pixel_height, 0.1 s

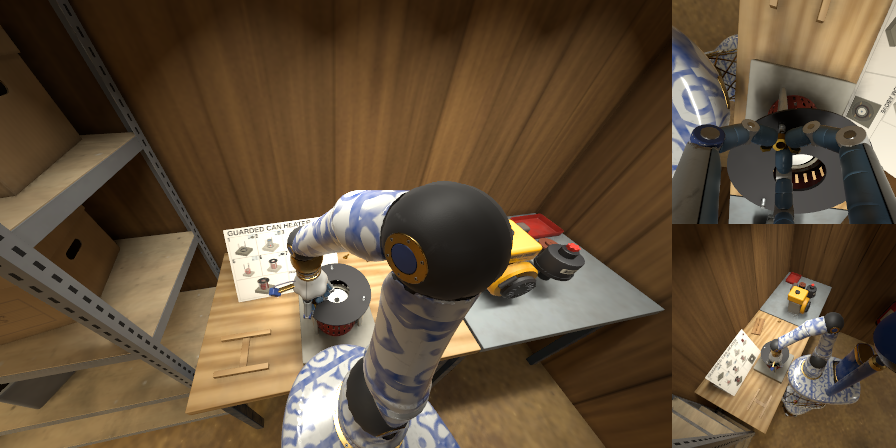R -65 597 328, 0 100 0, 13 0 99, 11, tips 0 -16 132, 9 5 132, -12 7 133. Base. Camera 842, 0 67 75, 100 0 0

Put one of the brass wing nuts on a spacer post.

R311303240500500500489t500503498i496498497m506497496 B500500500
